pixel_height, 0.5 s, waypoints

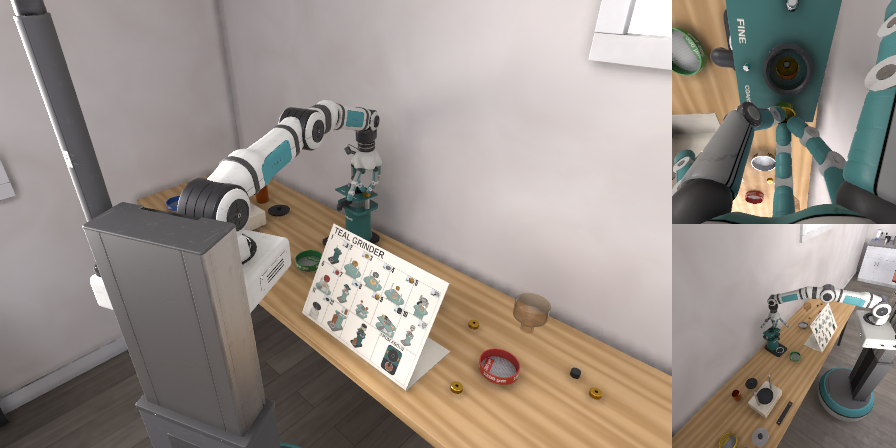R 80 743 1501, 0 100 0, 97 0 -25, 6, tips 0 -11 146, 112 -37 129, 7 9 146, -7 9 146, -113 -37 129. Base. Camera 983, -2 51 86, 100 4 0

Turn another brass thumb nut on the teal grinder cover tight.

R366187243499466500501t500499501i501500500m499501500r501500500l500500500 B500500500
